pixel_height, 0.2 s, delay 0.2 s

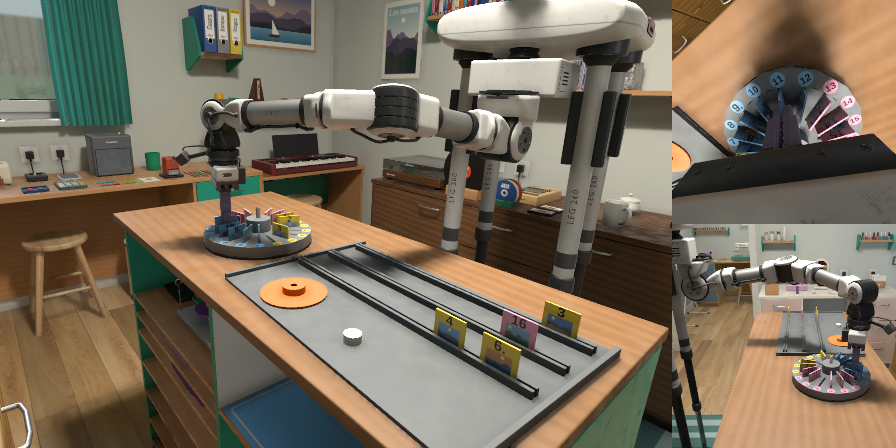R -242 270 930, -1 100 0, -36 0 93, 2. Base. Camera 336, 1 29 96, 100 -2 0

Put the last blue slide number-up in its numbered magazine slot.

R225221055500500500498 B500500500
